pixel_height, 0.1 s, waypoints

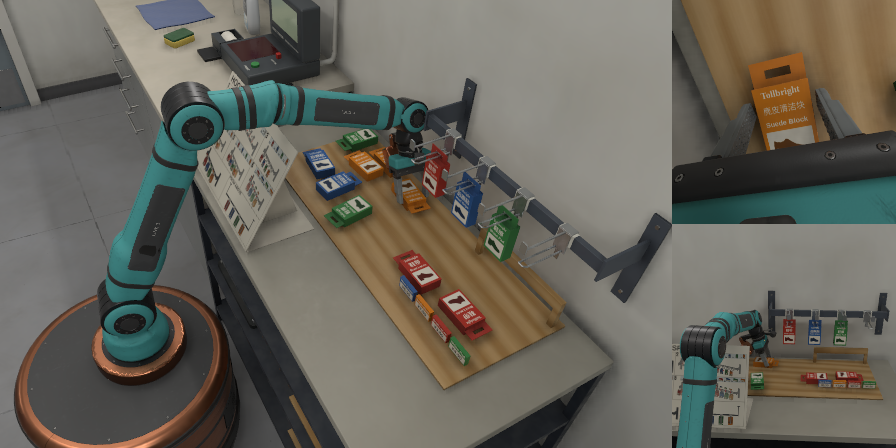R 236 996 1171, 13 94 -32, -92 0 -39, 69. Base. Camera 1031, 2 69 73, 100 -3 0

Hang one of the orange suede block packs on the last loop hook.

R412195035500501499491 B501499500
